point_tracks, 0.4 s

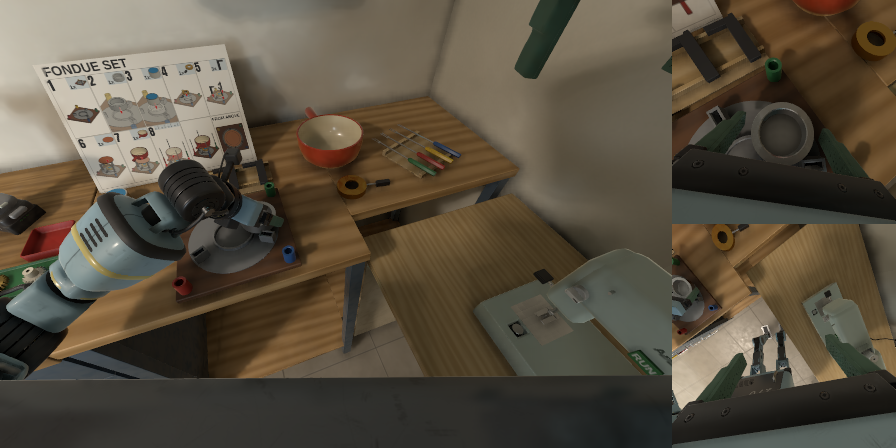R 210 -127 198, 0 63 77, 100 -1 0, 110. L -179 -26 598, 18 11 98, 90 38 -21, 102. Base. Camera 494, 0 -63 -77
0: (856.1, -280.6, 0.105)
1: (526.4, 56.2, 0.198)
2: (696.9, 55.7, 0.198)
10: (226.2, 201.4, 0.480)
11: (279.7, 221.7, 0.585)
12: (235.1, 201.8, 0.610)
base: (0.000, 0.000, 0.000)

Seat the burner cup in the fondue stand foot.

0: (857.9, -282.0, 0.105)
1: (526.9, 55.8, 0.197)
2: (697.6, 55.4, 0.198)
10: (225.5, 201.4, 0.481)
11: (273.6, 218.9, 0.588)
12: (240.3, 204.3, 0.608)
